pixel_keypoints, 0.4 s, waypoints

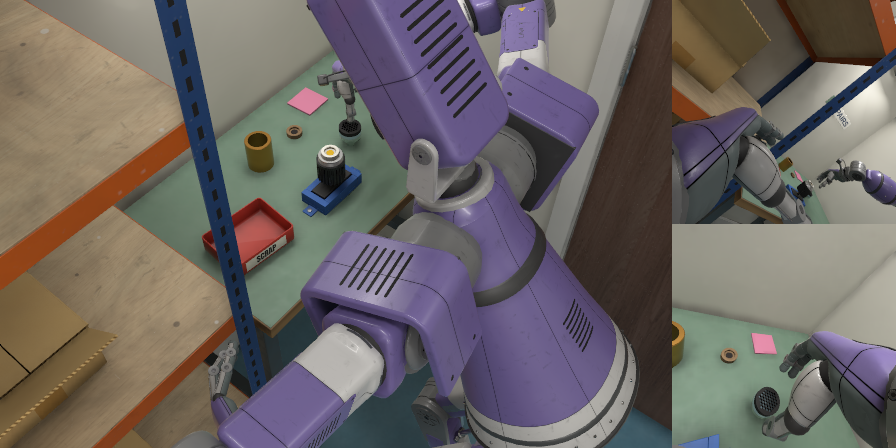R 21 -248 1548, 3 64 77, -24 -74 63, 64, tips 15 7 125, 23 86 125, 7 86 125, -10 40 65. L -98 204 1055, 47 -67 58, 88 40 -26, 96, tips 15 12 123, 21 -106 124, 4 -106 125, -13 -107 122. Base. Camera 1170, -3 -64 -77

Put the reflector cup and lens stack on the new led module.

R512263532517348532508312529t500500500i500500500m500500500r500500500 L383819500 B500500500
